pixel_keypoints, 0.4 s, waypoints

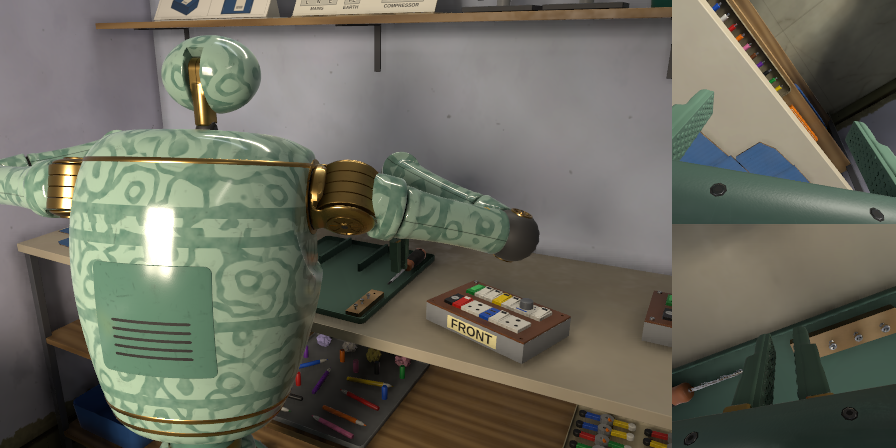R 139 91 1317, 3 95 32, -64 26 -72, 16. L -498 25 1452, 2 95 31, -98 8 -18, 110. Base. Camera 595, -2 -95 -31

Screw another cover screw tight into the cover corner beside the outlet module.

R532497505534570507532579502 L290442500268517500323510500 B500500500
